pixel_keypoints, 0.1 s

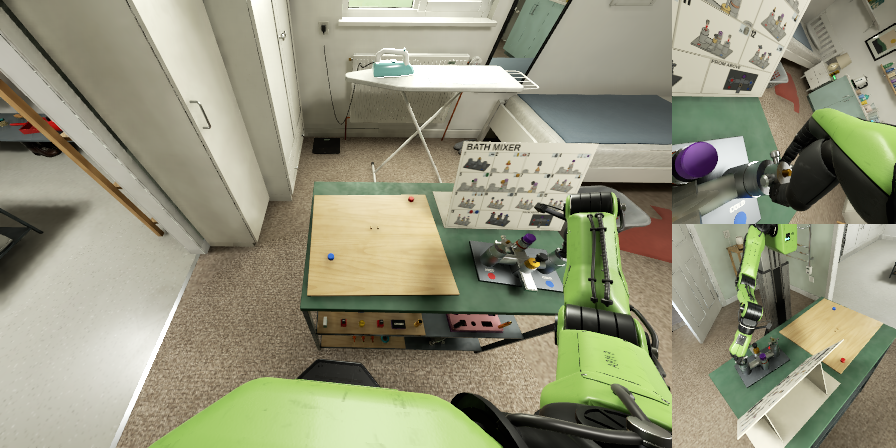R 665 76 638, 17 81 56, 87 -39 30, 12, tips 15 28 124, 15 66 125, 7 45 63, -10 43 56. Base. Camera 674, 0 -60 -80

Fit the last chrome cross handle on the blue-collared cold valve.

R751486500727543498735534502t500498500i500502500m500500500r500499501 B500500500
